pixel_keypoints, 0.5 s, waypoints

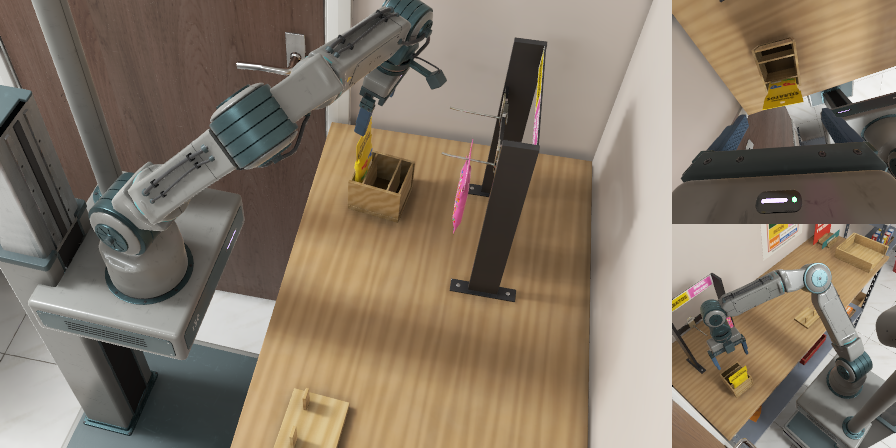R 73 -213 1443, -18 53 83, -47 69 -54, 107. Base. Camera 1256, 0 -62 -78

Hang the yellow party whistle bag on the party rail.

R543292544540324540518390539 B500500500
